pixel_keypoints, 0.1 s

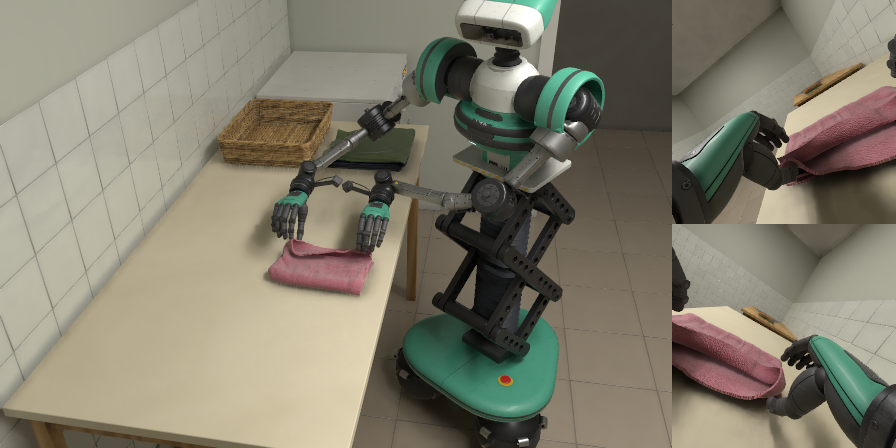R -114 33 1872, -5 99 -13, -30 -14 -94, 61, tips 15 9 124, 21 85 126, 4 85 125, -13 85 121, -28 87 109. L 71 61 1815, -19 98 -11, 15 14 98, 38, tips 15 -21 124, 21 -73 125, 4 -73 125, -13 -74 122, -28 -75 109. Base. Camera 1046, -4 -86 -52

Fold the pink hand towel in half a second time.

R460453494464519500452517495t500499500i500501500m500501500r500501500l500500500 L534470493527537497524535497t500500500i500500500m500500500r500499500l500500500 B500500500
